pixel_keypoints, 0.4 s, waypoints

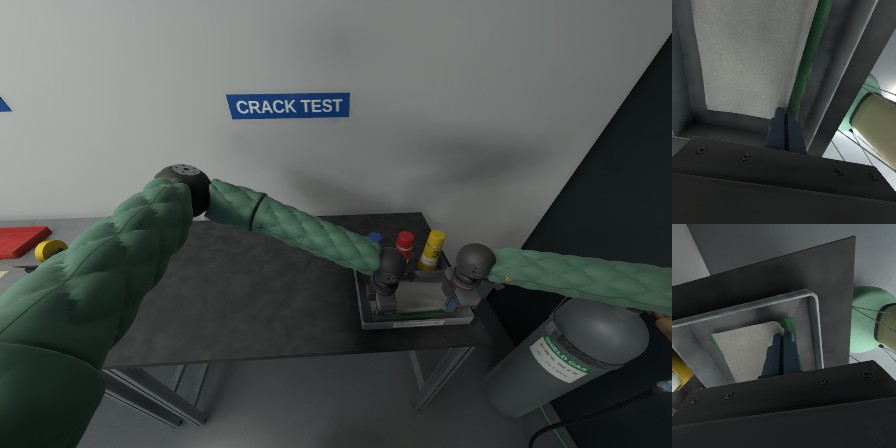R 351 251 732, 0 77 64, 6 64 -77, 2. L 131 262 723, 0 77 64, 6 64 -77, 2. Base. Camera 696, 0 -77 -64

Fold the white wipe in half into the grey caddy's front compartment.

R625590499610617504615632494 L547597499543639494541624504 B500500500
